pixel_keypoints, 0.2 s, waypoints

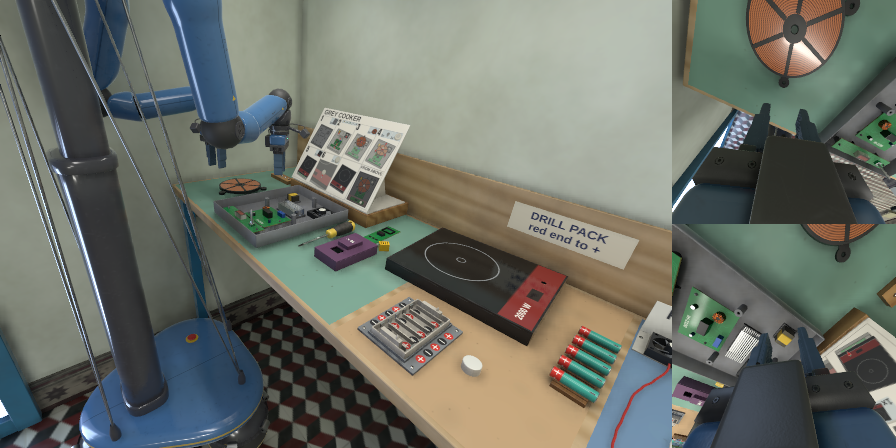R -195 -189 1122, -7 90 42, 1 -42 91, 39. L -419 -215 1140, -7 90 43, 86 27 -43, 39. Base. Camera 1295, 7 -90 -43

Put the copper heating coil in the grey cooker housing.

R443365498442421498445414498 L378356498387410498375406498 B511508501
